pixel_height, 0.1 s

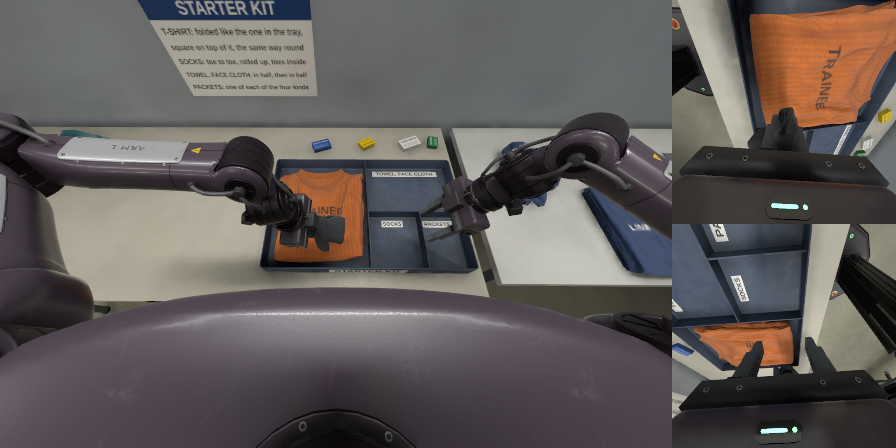R 221 483 242, -45 89 0, 1 0 -100, 60. L -67 524 245, 22 96 20, 7 -22 97, 12. Base. Head 0 63. Camera 713, 0 89 45, 100 0 0

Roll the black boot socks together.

R427224230500500500500 L309230189500500500497 B498474500 E501500
